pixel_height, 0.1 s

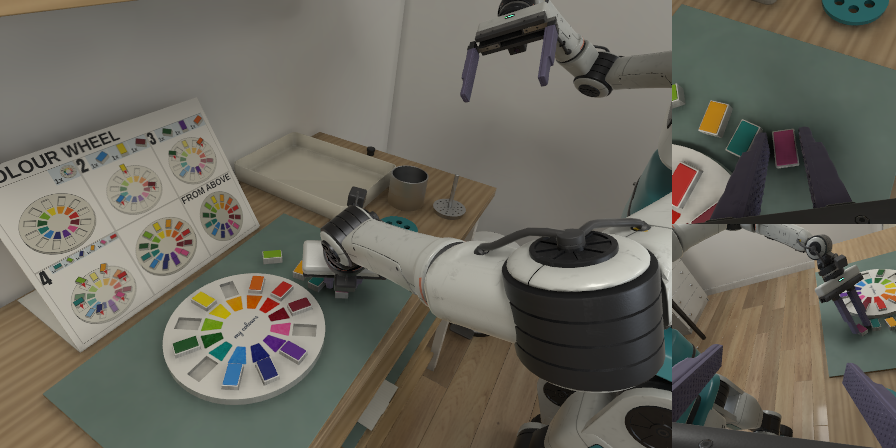R 316 237 782, -26 52 -81, -74 43 51, 128. L 35 542 574, 1 83 56, 100 0 -1, 33. Base. Camera 576, 3 58 81, 100 -4 0

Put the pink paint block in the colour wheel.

R501085340 L341280035499499500467
